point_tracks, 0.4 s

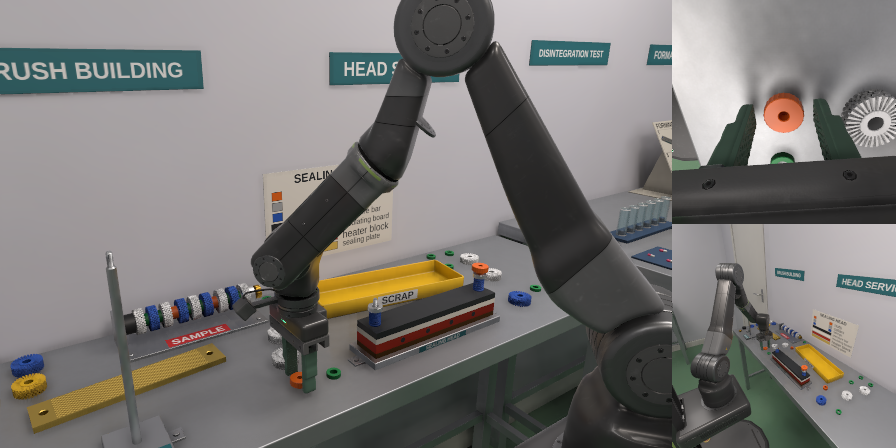R -59 247 817, 1 95 30, -56 -24 79, 48. Base. Camera 1283, 0 -95 -30
0: (296.5, 308.1, 0.781)
1: (309.7, 384.7, 0.790)
2: (288.9, 364.7, 0.844)
base: (0.000, 0.000, 0.000)

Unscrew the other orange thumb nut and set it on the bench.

0: (297.5, 257.3, 0.757)
1: (302.8, 339.2, 0.760)
2: (297.1, 317.4, 0.826)
